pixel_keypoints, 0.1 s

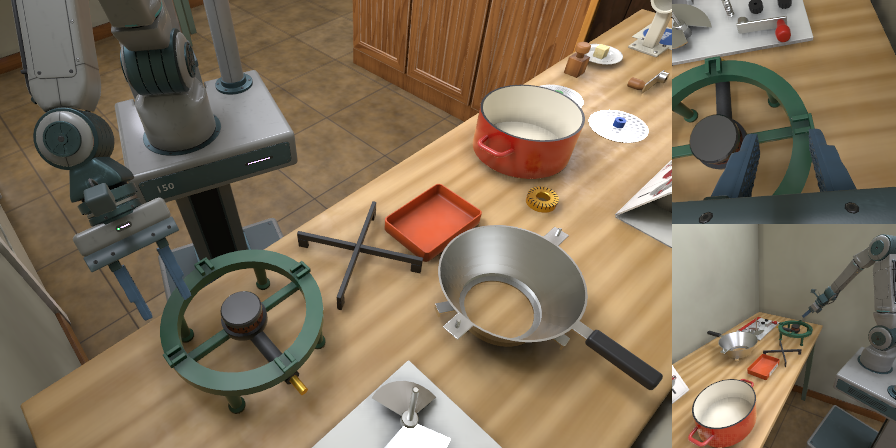R -223 98 610, 40 89 19, -82 45 -37, 42. Camera 657, -4 -68 -73

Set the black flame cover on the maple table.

R284467478366565492295623468
